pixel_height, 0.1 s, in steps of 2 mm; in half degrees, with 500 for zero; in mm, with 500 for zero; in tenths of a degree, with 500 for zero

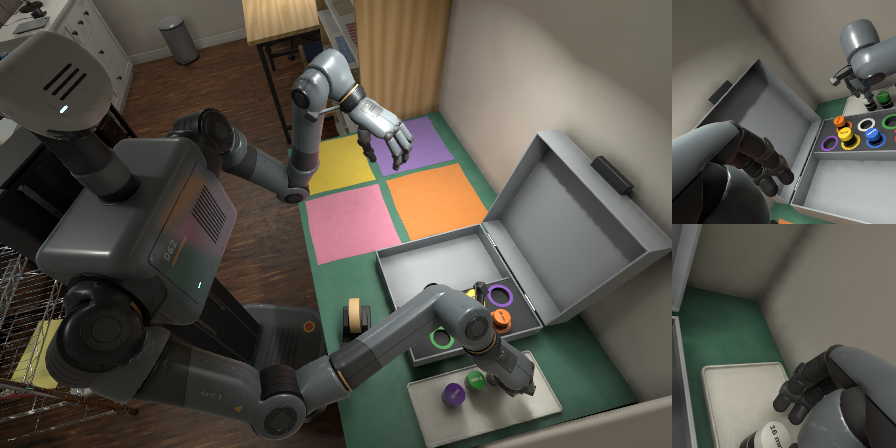R 238 772 158, 1 100 0, 81 -1 -58, 40, tips 16 18 123, 26 75 124, 6 75 125, -13 40 67. L 40 541 565, 15 98 -9, -83 17 53, 48, tips 16 -15 123, 26 -79 125, 6 -80 125, -15 -79 121. Base. Camera 1599, -11 80 59, 99 13 0

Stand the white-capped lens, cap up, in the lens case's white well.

R498371409500500500501t500499500i500500501m500500500r500499499 L384158529500500500501t500500500i500501500m500501500r500501500
